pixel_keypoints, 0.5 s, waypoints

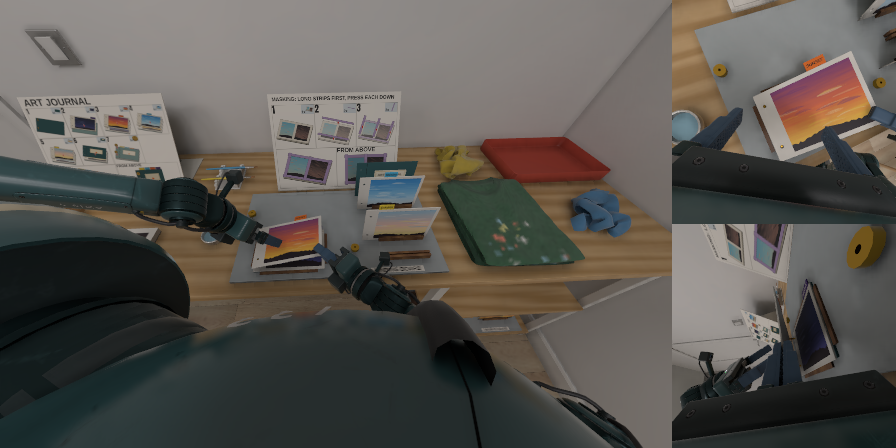R -39 64 551, -69 -44 57, 24 61 75, 1. L -192 20 553, 24 27 93, 85 40 -34, 110. Base. Head 22 50. Camera 537, 0 -64 -77

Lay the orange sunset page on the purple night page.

R519584521483540523484545513 L388489500 B500500500 E500500
